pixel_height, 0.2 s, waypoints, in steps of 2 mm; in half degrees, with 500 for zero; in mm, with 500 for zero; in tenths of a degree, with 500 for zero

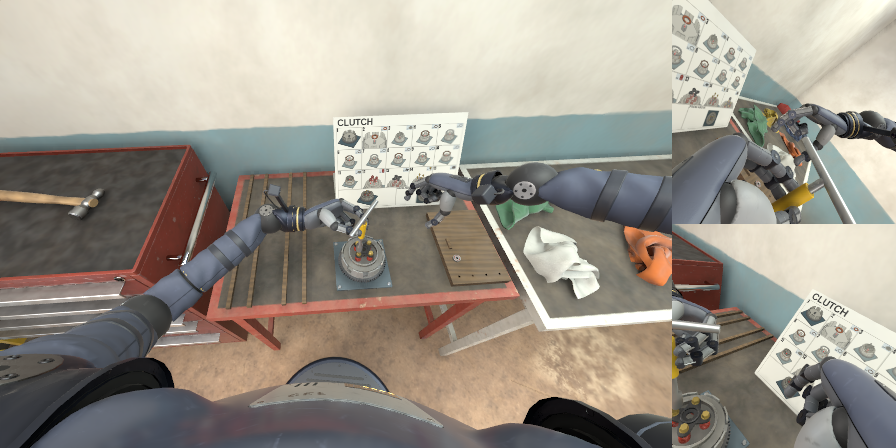R 201 460 369, -36 93 -5, -48 -14 87, 47, tips 15 4 124, 15 89 124, 6 43 74, -10 41 66, -21 39 60. L 56 459 316, 79 0 -61, -61 0 -79, 10, tips 14 -34 124, 24 -59 125, 6 -60 125, -10 -43 56, -22 -42 51. Base. Camera 1475, 0 82 58, 100 0 0

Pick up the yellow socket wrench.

R418209508500500500499t500500500i500500500m500500500r500500499l500500500 L360226508500500500490t503481493i498509497m499508496r500500500l500500500 B500500500
